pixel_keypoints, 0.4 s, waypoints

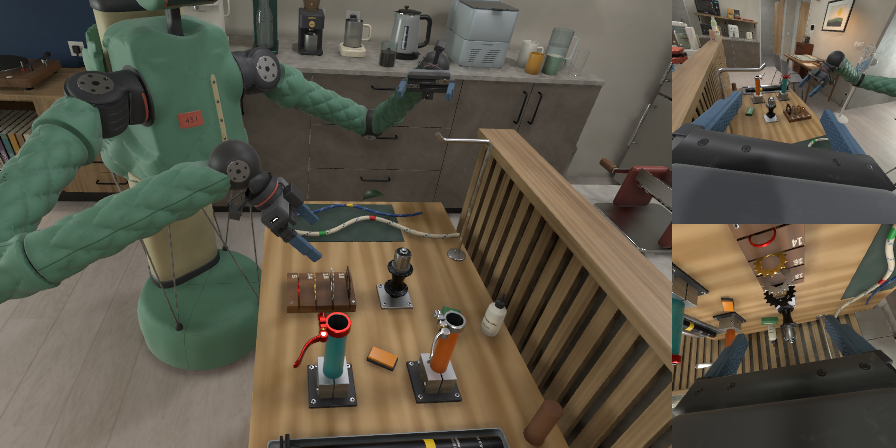R -46 23 834, 62 60 51, -9 -59 80, 108. L 223 -328 1069, -29 61 -74, -95 -13 27, 110. Camera 1468, 7 -80 -59

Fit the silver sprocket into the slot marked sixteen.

R424450488473534483471476485 L592281500
